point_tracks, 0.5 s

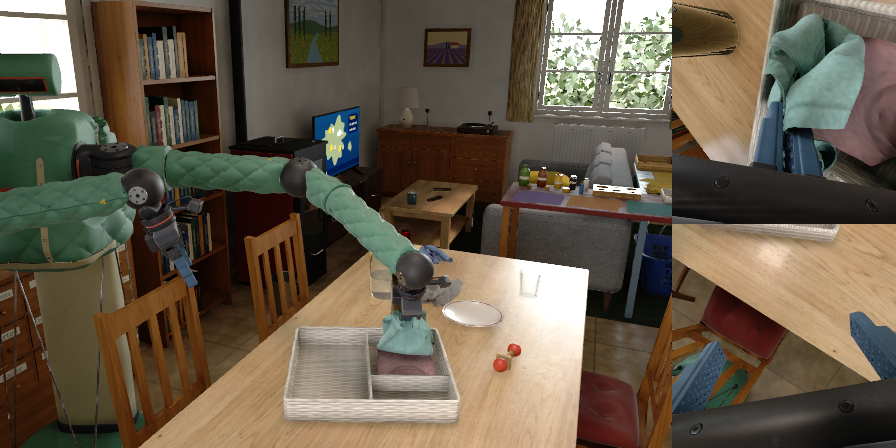R -326 104 1238, 36 85 39, 33 28 -90, 108. L 187 238 1470, 2 62 78, -3 78 -62, 4. Base. Camera 811, 0 -95 -30
0: (161.4, 224.1, 1.190)
1: (184.8, 260.2, 1.295)
2: (190.2, 280.9, 1.180)
10: (410.4, 289.5, 1.377)
11: (406.6, 317.9, 1.463)
12: (406.1, 309.8, 1.478)
base: (0.000, 0.000, 0.000)

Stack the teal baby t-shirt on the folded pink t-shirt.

0: (161.4, 224.0, 1.191)
1: (184.8, 260.1, 1.296)
2: (190.2, 280.8, 1.180)
10: (411.1, 301.3, 1.358)
11: (407.1, 328.4, 1.446)
12: (406.7, 320.8, 1.460)
